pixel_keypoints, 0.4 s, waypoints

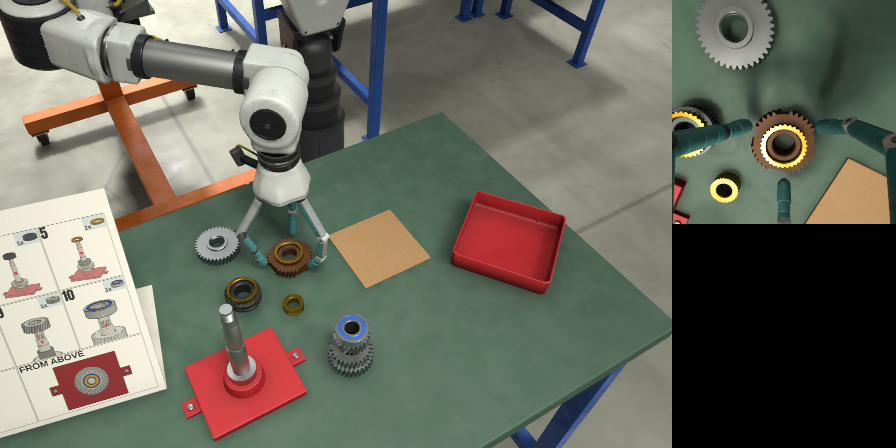R -78 45 952, 1 67 74, 90 -33 29, 78, tips 0 -45 199, 39 23 199, -39 23 199. Base. Camera 765, -1 -67 -75

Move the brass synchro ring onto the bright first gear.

R448459495427549497478520495t500503500i499498500m502499500 B500500500
